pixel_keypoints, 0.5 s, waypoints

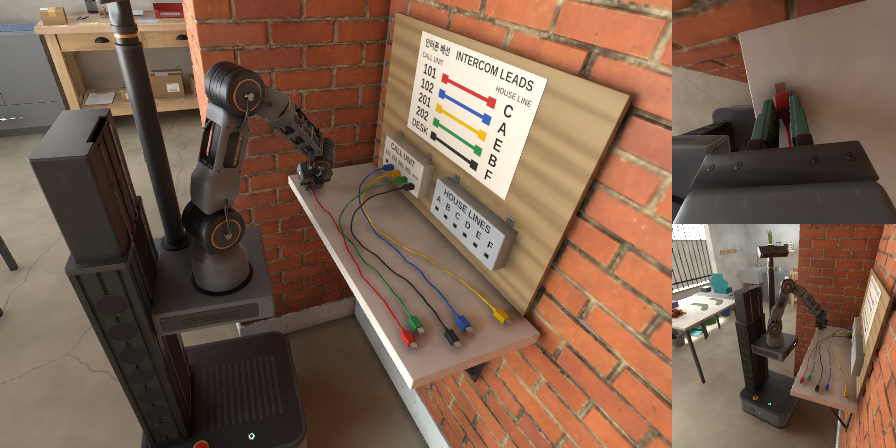R -83 -130 1277, -24 34 91, 93 -18 31, 17. Base. Camera 679, 5 -80 -59

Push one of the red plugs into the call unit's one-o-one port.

R483381463480410474486411465 B500500500
